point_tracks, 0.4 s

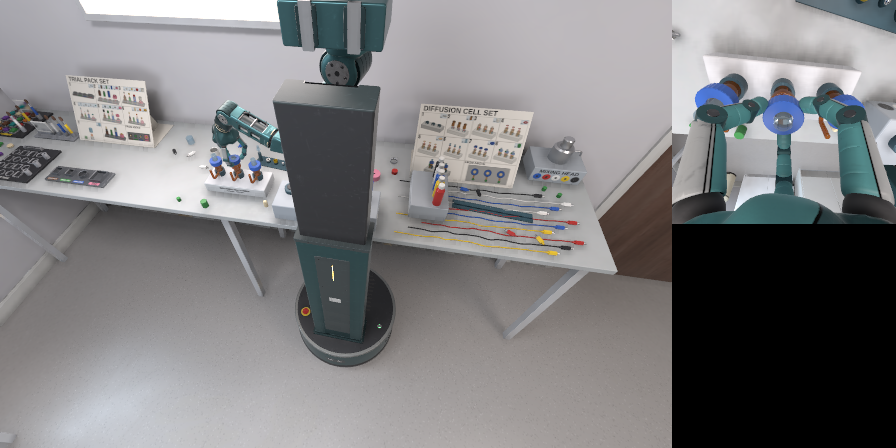R -413 -265 1300, 4 62 79, 81 44 -38, 42, tips 0 -30 152, 25 14 152, -26 15 152. Base. Camera 986, -3 -62 -79
0: (223.8, 132.5, 1.206)
1: (227.6, 154.7, 1.312)
2: (238.3, 160.2, 1.288)
3: (0.000, -0.030, 0.152)
4: (0.025, 0.014, 0.152)
5: (-0.026, 0.015, 0.152)
base: (0.000, 0.000, 0.000)

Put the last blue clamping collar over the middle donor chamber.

0: (224.5, 134.8, 1.214)
1: (229.5, 157.3, 1.317)
2: (237.6, 161.6, 1.299)
3: (0.000, -0.019, 0.148)
4: (0.011, 0.007, 0.147)
5: (-0.013, 0.006, 0.147)
